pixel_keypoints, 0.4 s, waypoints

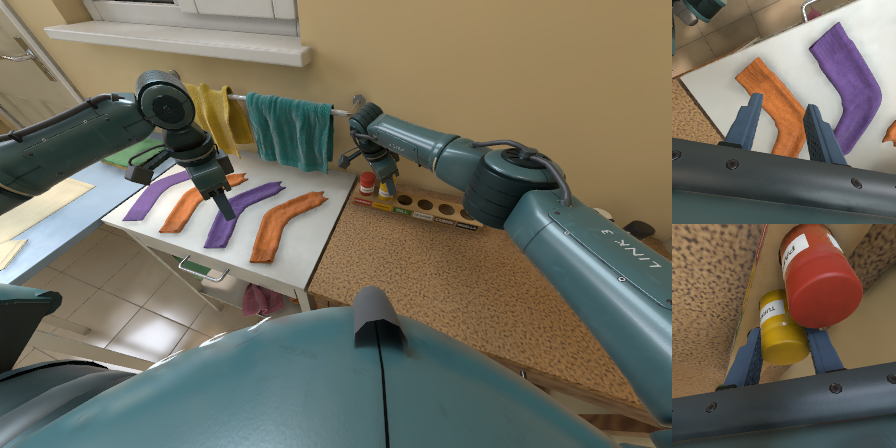R 149 -111 639, 40 51 76, -27 -73 63, 41. L -233 -36 468, 0 64 77, -60 -61 52, 43. Base. Camera 1269, 0 -65 -76

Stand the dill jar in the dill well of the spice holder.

R540394501556453495545430506 L361399501 B500500500
